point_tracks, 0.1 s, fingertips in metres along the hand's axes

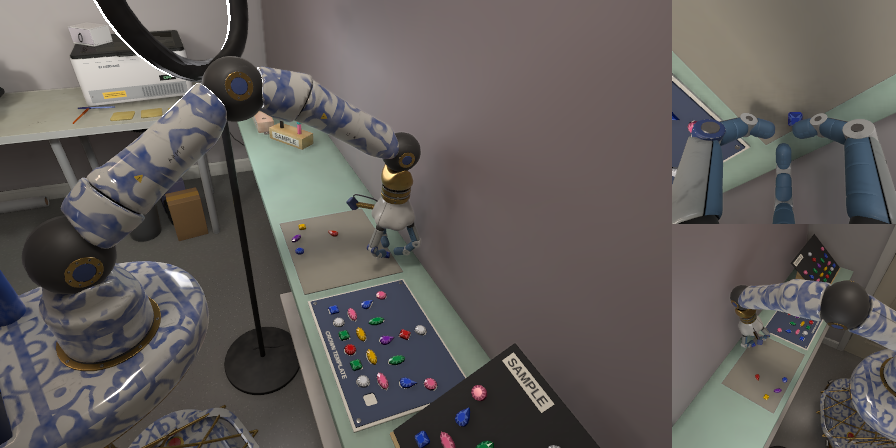R 120 64 909, -2 80 59, 73 -40 56, 23, tips 0 -20 132, 17 9 132, -17 9 132. Base. Camera 1467, 1 -80 -60
0: (392.8, 207.6, 0.838)
1: (381.1, 255.0, 0.897)
2: (393.3, 246.9, 0.921)
3 thumb: (0.000, -0.020, 0.132)
4 index: (0.017, 0.009, 0.132)
5 middle: (-0.017, 0.009, 0.132)
base: (0.000, 0.000, 0.000)

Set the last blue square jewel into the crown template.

0: (390.8, 204.8, 0.850)
1: (379.4, 251.5, 0.910)
2: (391.3, 243.5, 0.933)
3 thumb: (0.000, -0.019, 0.132)
